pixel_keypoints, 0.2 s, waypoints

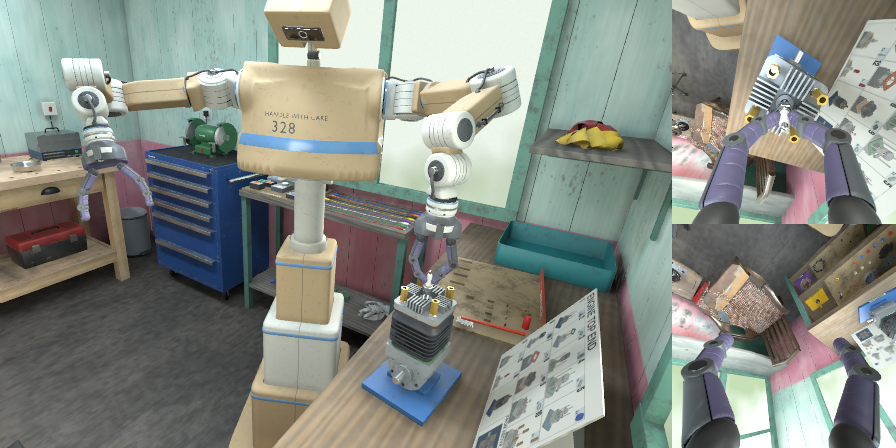R -492 -38 871, 25 97 1, 95 -25 18, 120, tips 0 -68 146, 0 68 147. L 199 114 824, -6 93 37, 98 12 -13, 4, tips 0 11 146, 0 -10 147. Base. Camera 1519, 6 -93 -36

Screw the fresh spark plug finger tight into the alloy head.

R269397500249485500314463500t500500500i500500500 L601504502596581501588580500t500487494i500520490 B500500500
